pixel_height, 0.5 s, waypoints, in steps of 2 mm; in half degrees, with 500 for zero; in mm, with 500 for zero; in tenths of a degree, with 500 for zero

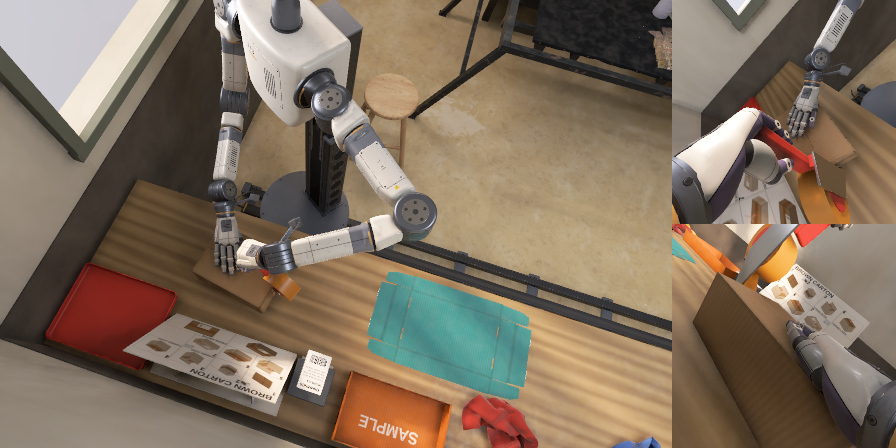R -251 1395 451, 8 88 -46, 13 -47 -87, 28, tips 50 105 75, 27 144 97, 5 154 102, -18 145 97, -40 123 85. L -141 1146 356, 7 100 -4, 88 -8 -46, 16, tips 11 -28 123, 22 -58 125, 5 -61 126, -12 -51 120, -28 -56 109. Base. Camera 2241, 6 92 38, 100 -6 0

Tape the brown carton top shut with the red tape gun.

R236254419503499501499t503499500i500499502m499499502r500499502l500500500 L253253557497491499485t511459481i498521490m499513494r501501499l500500500 B500500500
